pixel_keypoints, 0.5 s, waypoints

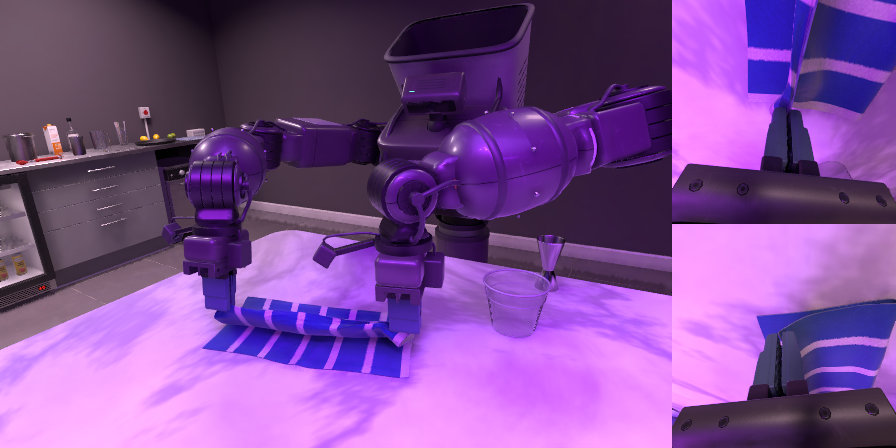R -175 115 632, -1 99 15, 33 -14 93, 3. L 90 126 546, 7 95 30, 32 -31 90, 2. Camera 348, -6 -95 -30

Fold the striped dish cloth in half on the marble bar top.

R376518485373642482384632489 L565541483568665480565676487
